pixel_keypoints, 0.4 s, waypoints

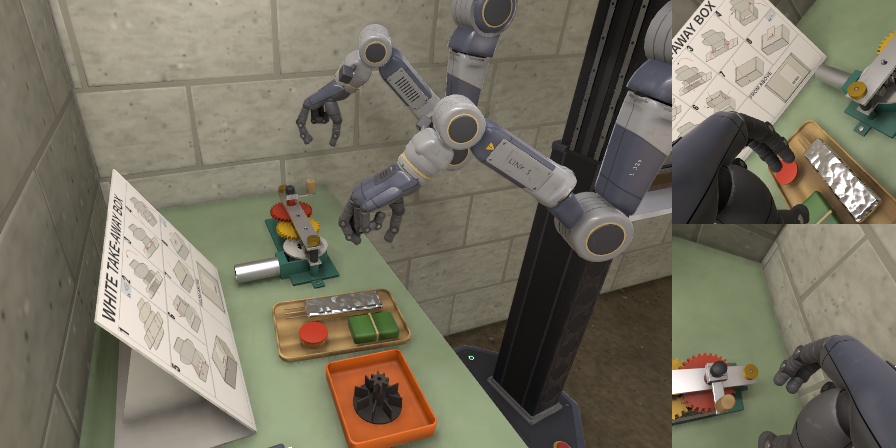R -36 -195 1051, -1 86 51, -94 -18 28, 45, tips 15 17 125, 24 77 125, 7 77 125, -10 40 66, -22 39 60. L 63 19 789, -1 86 51, 100 1 0, 40, tips 16 -19 124, 24 -74 125, 6 -74 125, -10 -40 66, -21 -39 60. Base. Camera 601, 1 -86 -51

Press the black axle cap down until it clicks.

R487287500502368500473363502t500500500i500500500m500500500r500500500l500500500 L539420500551515500519515500t500500500r500500500l500500500 B500500500
